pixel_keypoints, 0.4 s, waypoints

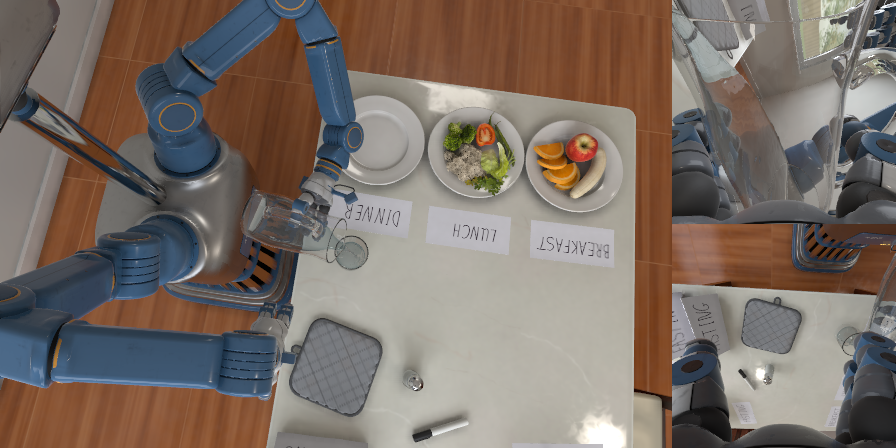R -111 216 755, 0 21 98, 15 -97 21, 115, tips 0 -72 116, 15 70 117, -15 70 117. L -70 1 962, -40 91 -12, -23 -22 -95, 98, tips 0 55 116, 16 -64 117, -13 -68 117. Camera 1100, 0 -21 -98

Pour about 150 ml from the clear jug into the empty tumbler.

R423693501428745501442627501 L489426499460490506473506492t500474497i499525502m499526505
